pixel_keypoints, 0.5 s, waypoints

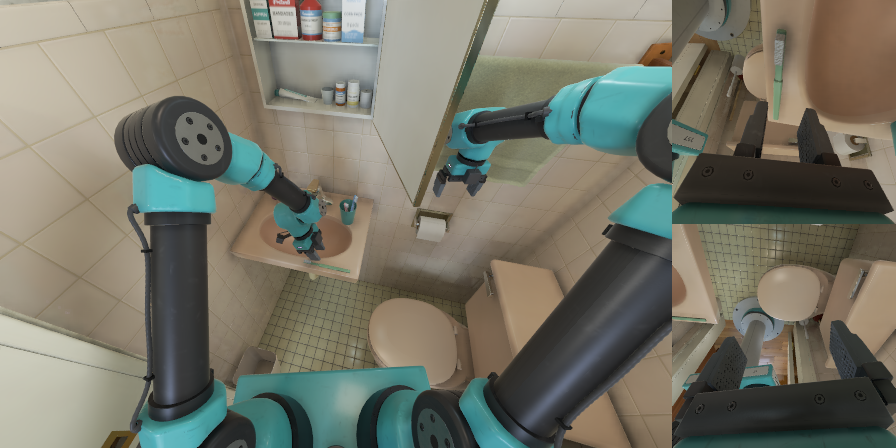R 354 -102 669, 0 67 75, 100 -3 3, 94. L -68 101 798, 37 69 62, 32 -72 61, 36. Camera 711, 0 -67 -75

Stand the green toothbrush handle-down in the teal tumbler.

R635394500 L458520500479538500474558503
